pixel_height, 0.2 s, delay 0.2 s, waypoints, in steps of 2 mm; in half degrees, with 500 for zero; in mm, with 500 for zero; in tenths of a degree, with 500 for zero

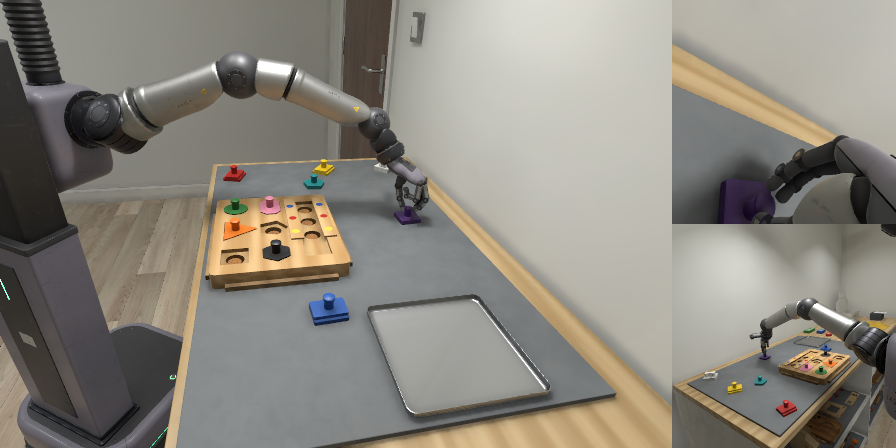R 182 401 832, 0 100 0, 90 0 -43, 18, tips 13 24 104, 20 55 106, 6 55 105, -9 34 55. Base. Camera 1250, 2 48 88, 100 -3 0

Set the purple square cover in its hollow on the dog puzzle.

R407209417500498500496t500502500i500497500m500499500r500500499 B499500500
